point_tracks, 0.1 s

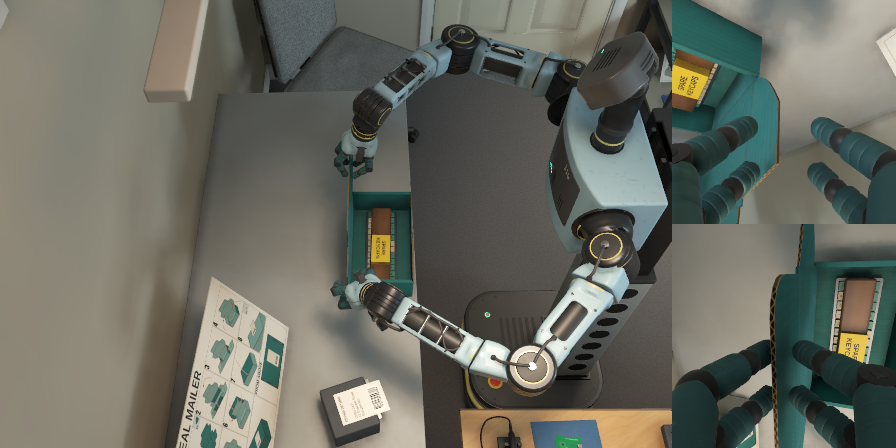R 36 -140 1663, -20 53 82, 98 14 15, 8, tips 19 -10 131, 19 14 131, -19 11 131, -19 -11 131. L 35 146 1582, -31 -7 95, -86 45 -25, 35, tips 18 26 131, 19 -25 131, -19 -26 131, -19 26 131. Base. Camera 2409, -5 -55 -83
0: (360.9, 135.6, 1.564)
1: (344.0, 165.7, 1.660)
2: (355.0, 167.4, 1.665)
3: (0.019, -0.010, 0.131)
4: (0.019, 0.014, 0.131)
5: (-0.019, 0.011, 0.131)
6: (-0.019, -0.011, 0.131)
10: (368.1, 293.3, 1.468)
11: (339.8, 290.4, 1.575)
12: (359.7, 279.4, 1.589)
13: (0.018, 0.026, 0.131)
14: (0.019, -0.025, 0.131)
15: (-0.019, -0.026, 0.131)
16: (-0.019, 0.026, 0.131)
base: (0.000, 0.000, 0.000)

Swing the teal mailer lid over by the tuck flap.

0: (374.4, 138.5, 1.571)
1: (350.5, 166.3, 1.662)
2: (357.9, 168.4, 1.668)
3: (0.019, -0.004, 0.131)
4: (0.019, 0.010, 0.131)
5: (-0.019, 0.006, 0.131)
6: (-0.019, -0.006, 0.131)
10: (368.1, 293.2, 1.468)
11: (339.7, 290.4, 1.575)
12: (359.9, 279.3, 1.589)
14: (0.019, -0.026, 0.131)
15: (-0.019, -0.025, 0.131)
